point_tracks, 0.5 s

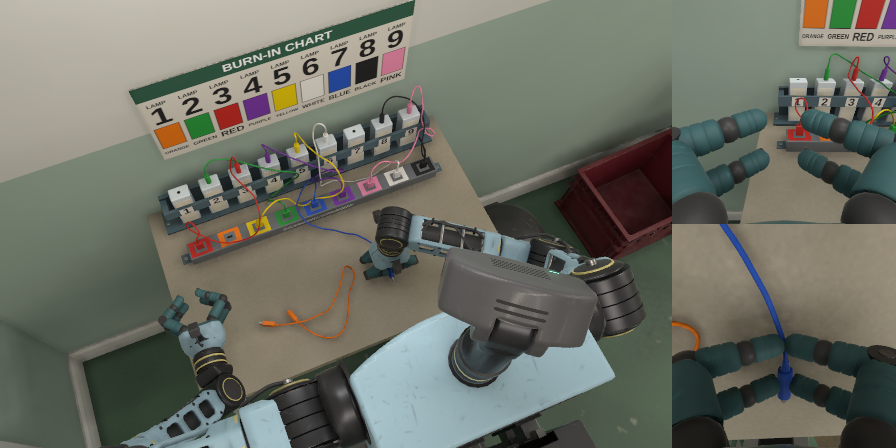R 116 98 1396, 1 41 91, 95 -29 12, 0, tips 19 -7 108, 19 8 108, -19 11 108, -19 -11 108. L -289 136 1203, -37 -80 47, 93 -34 14, 22, tips 19 19 109, 19 -19 109, -19 -19 109, -19 19 109. Base. Camera 2125, -1 -41 -91
0: (389.4, 246.2, 1.286)
1: (381.7, 266.9, 1.395)
2: (389.9, 264.3, 1.397)
3: (0.019, -0.007, 0.108)
4: (0.019, 0.008, 0.108)
5: (-0.019, 0.011, 0.108)
6: (-0.019, -0.011, 0.108)
10: (205.0, 346.7, 1.146)
11: (199.0, 288.2, 1.206)
12: (178.4, 295.9, 1.200)
13: (0.019, 0.019, 0.109)
14: (0.019, -0.019, 0.109)
15: (-0.019, -0.019, 0.109)
16: (-0.019, 0.019, 0.109)
base: (0.000, 0.000, 0.000)

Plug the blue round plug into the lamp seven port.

0: (401.6, 235.1, 1.215)
1: (386.4, 247.8, 1.329)
2: (394.2, 243.6, 1.333)
3: (0.019, -0.002, 0.105)
4: (0.019, 0.001, 0.103)
5: (-0.019, 0.005, 0.103)
6: (-0.019, -0.005, 0.103)
10: (205.1, 346.8, 1.146)
11: (199.1, 288.3, 1.206)
12: (178.5, 296.0, 1.200)
14: (0.019, -0.020, 0.109)
15: (-0.019, -0.020, 0.109)
